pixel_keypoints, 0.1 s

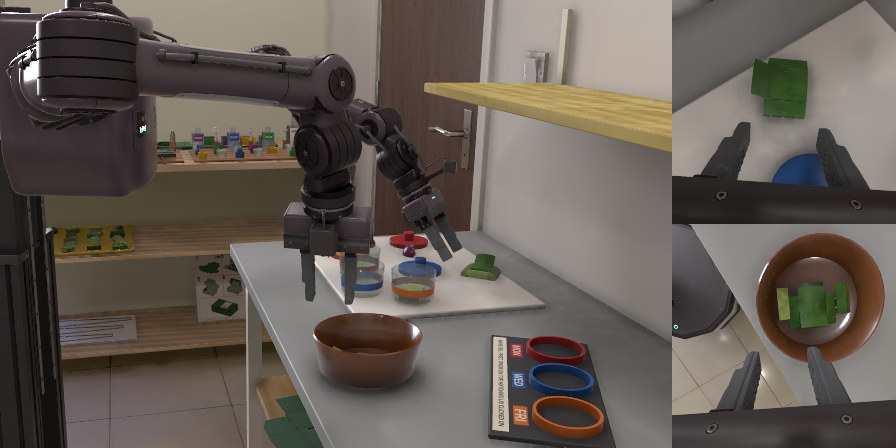R -8 92 1051, 1 90 43, 98 6 -16, 42. L 227 51 1549, 50 86 -1, -41 23 -88, 60. Base. Camera 490, 2 -97 -25

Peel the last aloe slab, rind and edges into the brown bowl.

R492479500 L589470498615556498625540498 B500500500
